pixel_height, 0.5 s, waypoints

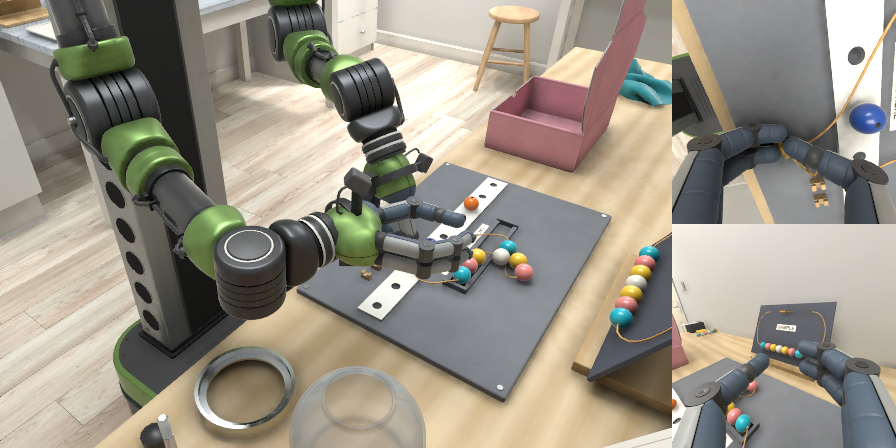R 135 374 498, 100 0 -1, -1 0 -100, 30, tips 0 -24 146, 12 23 147, -12 23 147. L 75 522 675, 0 100 0, 57 0 -82, 0, tips 0 8 128, 12 -6 130, -12 -10 131. Base. Camera 523, 0 59 81, 100 0 0

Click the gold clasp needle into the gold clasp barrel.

R454231150500500500499t500500500i500500500m500500500 L388242002500501500500t500498499i500500500m500503498 B499500500
